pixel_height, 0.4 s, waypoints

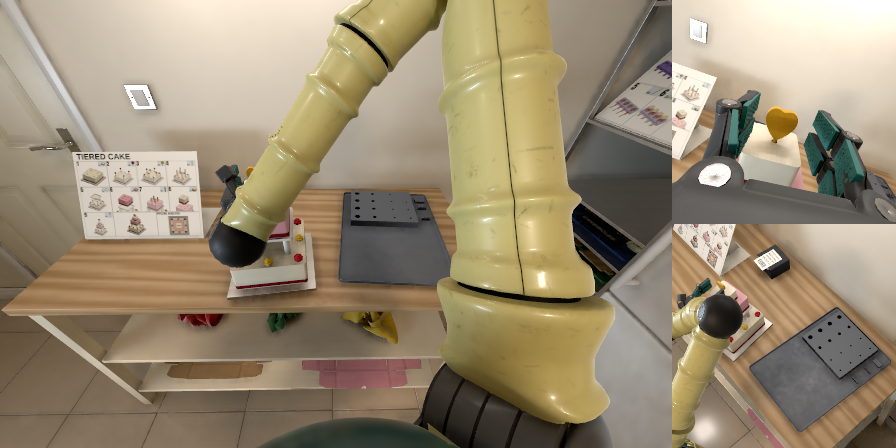R -192 284 538, -15 2 99, 99 -1 15, 65. Base. Head -37 38. Camera 616, 0 62 78, 100 0 0

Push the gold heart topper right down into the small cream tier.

R245168374500501500543 B500500500 E501500
